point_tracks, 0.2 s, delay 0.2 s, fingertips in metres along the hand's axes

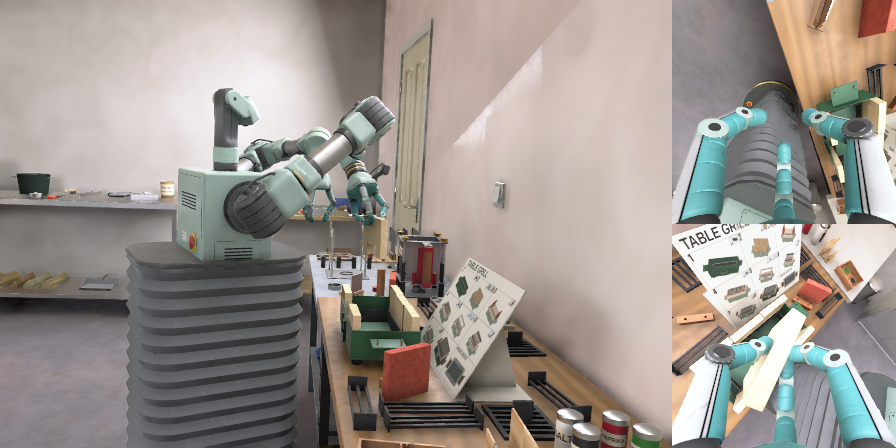R 102 -11 1585, 27 83 -50, -90 4 -43, 13, tips 0 -22 146, 6 9 142, -8 8 142. L -66 -22 1848, -4 99 12, 97 1 23, 47, tips 0 32 147, 27 -15 146, -27 -16 146. Base. Camera 517, 4 -99 -12
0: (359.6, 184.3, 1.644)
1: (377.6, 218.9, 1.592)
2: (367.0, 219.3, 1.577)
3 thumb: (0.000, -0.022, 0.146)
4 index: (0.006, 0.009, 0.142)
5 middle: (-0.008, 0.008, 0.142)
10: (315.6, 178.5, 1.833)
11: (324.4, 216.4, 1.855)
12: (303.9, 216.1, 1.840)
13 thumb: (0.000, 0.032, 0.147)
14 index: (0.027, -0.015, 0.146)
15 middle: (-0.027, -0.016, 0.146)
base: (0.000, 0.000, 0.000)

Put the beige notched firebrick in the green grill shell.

0: (346.7, 212.5, 1.626)
1: (354.6, 248.9, 1.561)
2: (347.3, 248.9, 1.558)
3 thumb: (0.000, 0.008, 0.128)
4 index: (0.006, -0.012, 0.135)
5 middle: (-0.007, -0.012, 0.135)
10: (315.7, 178.6, 1.833)
11: (324.5, 216.4, 1.855)
12: (303.9, 216.1, 1.839)
14 index: (0.027, -0.016, 0.146)
15 middle: (-0.027, -0.016, 0.147)
